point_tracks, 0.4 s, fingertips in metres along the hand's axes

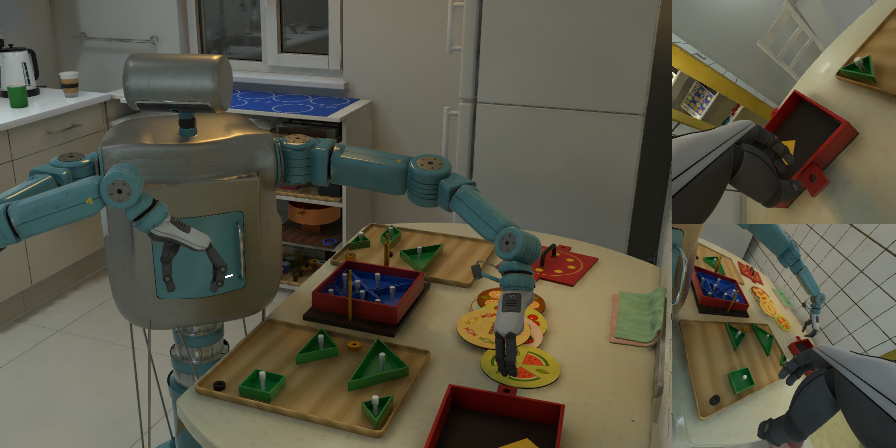R -261 110 1401, 0 94 35, 100 -3 8, 62, tips 15 9 125, 24 85 125, 6 85 125. L 327 263 1439, 15 94 30, 33 -33 88, 21, tips 15 -29 124, 24 -65 125, 7 -65 125. Base. Camera 1614, -1 -94 -35
0: (187.2, 221.3, 1.359)
1: (168.7, 284.0, 1.397)
2: (214.1, 282.4, 1.404)
3 thumb: (0.015, 0.009, 0.125)
4 index: (0.024, 0.085, 0.125)
5 middle: (0.006, 0.085, 0.125)
10: (504.7, 305.1, 1.403)
11: (511.2, 358.2, 1.458)
12: (508.3, 369.0, 1.421)
13 thumb: (0.015, -0.029, 0.124)
14 index: (0.024, -0.065, 0.125)
15 middle: (0.007, -0.065, 0.125)
base: (0.000, 0.000, 0.000)

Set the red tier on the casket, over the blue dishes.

0: (187.1, 221.6, 1.358)
1: (168.5, 284.3, 1.397)
2: (214.1, 282.7, 1.403)
3 thumb: (0.015, 0.008, 0.125)
5 middle: (0.006, 0.086, 0.125)
10: (503.3, 306.3, 1.402)
11: (509.9, 359.2, 1.457)
12: (506.8, 370.6, 1.419)
13 thumb: (0.015, -0.027, 0.124)
14 index: (0.024, -0.066, 0.126)
15 middle: (0.007, -0.066, 0.125)
